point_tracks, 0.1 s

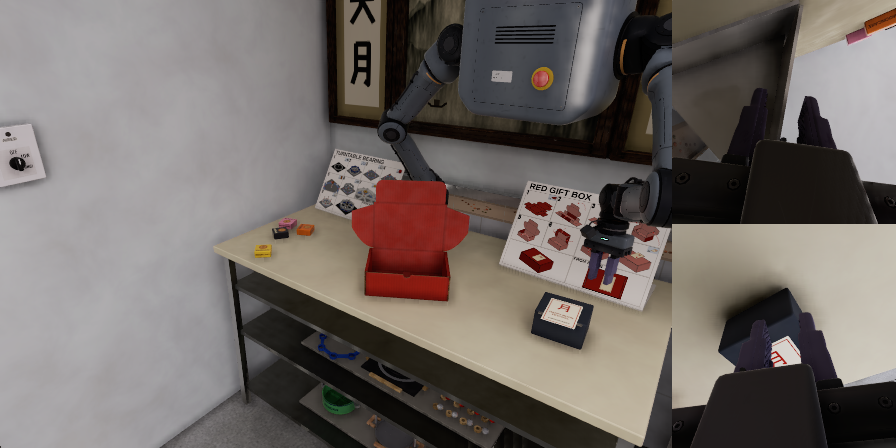R 684 137 1155, -4 96 29, 57 26 -78, 27. L 222 -55 1798, -80 21 56, -60 -20 -78, 30. Base. Camera 1533, -2 -92 -39
0: (609.7, 231.8, 1.119)
1: (590.2, 272.6, 1.173)
2: (609.0, 279.1, 1.136)
10: (416.9, 202.3, 1.731)
11: (386.8, 207.9, 1.779)
12: (393.1, 210.7, 1.818)
base: (0.000, 0.000, 0.000)

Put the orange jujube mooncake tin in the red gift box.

0: (609.7, 231.8, 1.119)
1: (590.2, 272.7, 1.173)
2: (609.1, 279.1, 1.136)
10: (421.6, 200.6, 1.715)
11: (391.3, 206.5, 1.763)
12: (397.6, 209.3, 1.802)
